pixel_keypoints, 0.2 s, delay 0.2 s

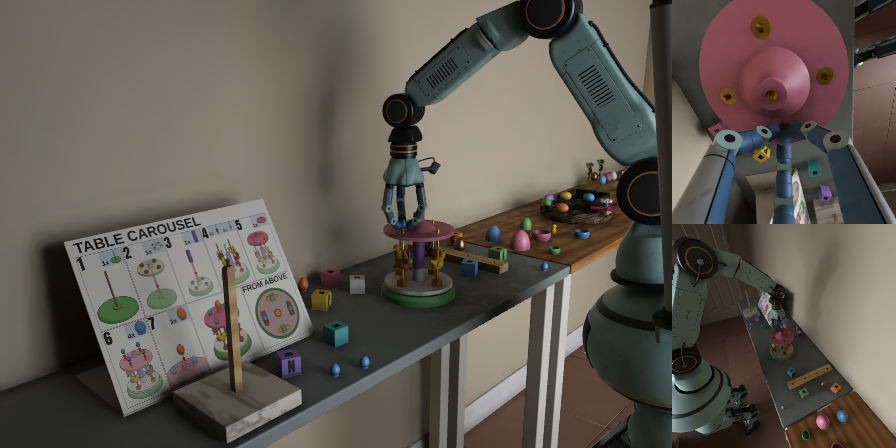R 152 -4 1403, 2 97 26, 3 26 -97, 13, tips 0 -14 146, 13 7 146, -13 7 146. Base. Camera 1354, -2 -96 -26

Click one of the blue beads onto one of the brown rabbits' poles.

R566422501565498497567501506t500514493i483489489m518491488
